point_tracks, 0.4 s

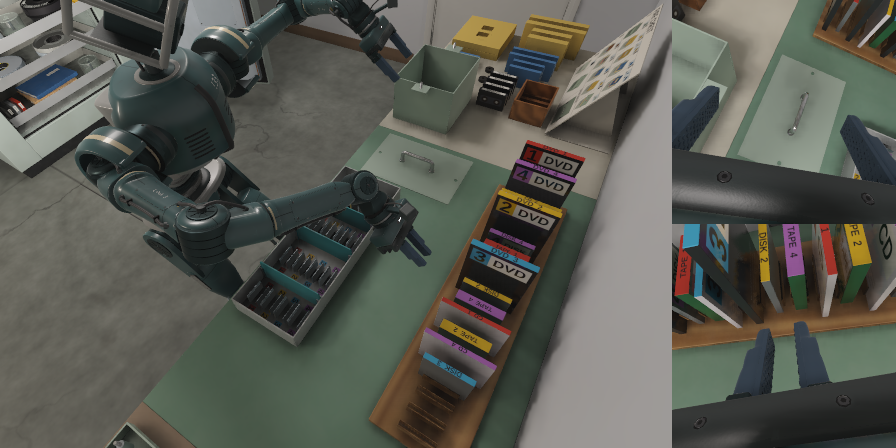R 184 68 845, 67 67 32, -48 72 -50, 20. L 175 -431 1067, 70 60 37, -36 76 -54, 110. Base. Camera 892, -7 -60 -79
0: (385.9, 217.0, 0.806)
1: (424.6, 248.0, 0.855)
2: (417.7, 262.0, 0.835)
10: (369.8, 28.5, 1.022)
11: (392.9, 76.9, 1.032)
12: (406.0, 51.0, 1.102)
base: (0.000, 0.000, 0.000)

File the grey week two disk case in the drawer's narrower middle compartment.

0: (386.0, 217.3, 0.806)
1: (424.6, 248.3, 0.854)
2: (417.8, 262.3, 0.835)
10: (369.9, 28.6, 1.022)
11: (392.9, 77.0, 1.031)
12: (406.0, 51.0, 1.102)
base: (0.031, 0.053, -0.053)
